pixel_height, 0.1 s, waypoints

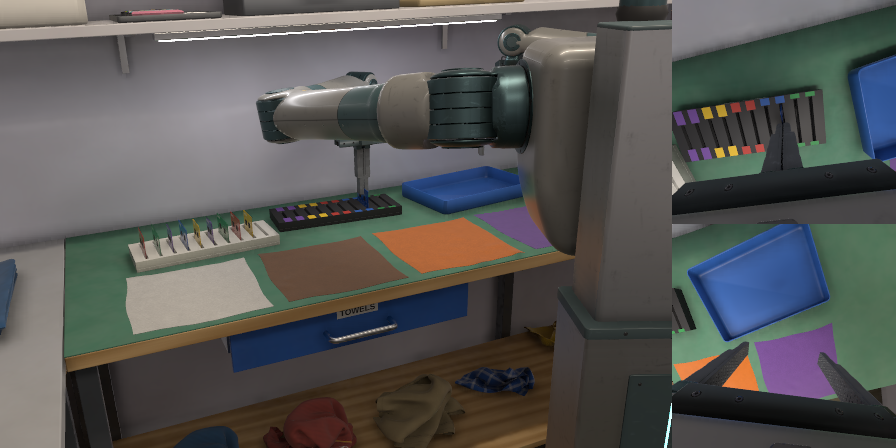R 416 376 1532, 0 100 0, 100 0 -4, 128. L 50 470 1551, 0 100 -1, 95 0 30, 0. Base. Camera 534, -1 34 94, 100 4 0

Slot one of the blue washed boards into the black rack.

R509148160500500500500 L362188065501500501499
